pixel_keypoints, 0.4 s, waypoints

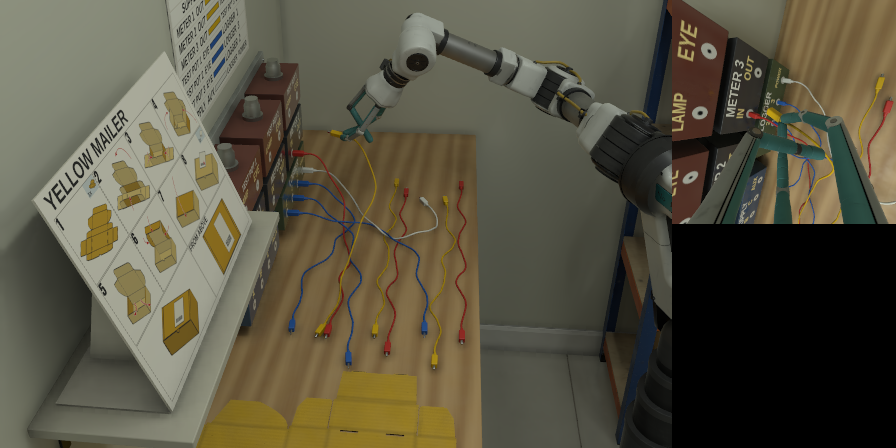R 22 -211 1907, -52 53 68, 72 70 0, 31, tips 0 53 155, 5 -2 196, -7 1 198. Base. Camera 1038, -3 -85 -53

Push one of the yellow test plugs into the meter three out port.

R525301554486342540506363546t500500500i482500493m517497494 B500500500
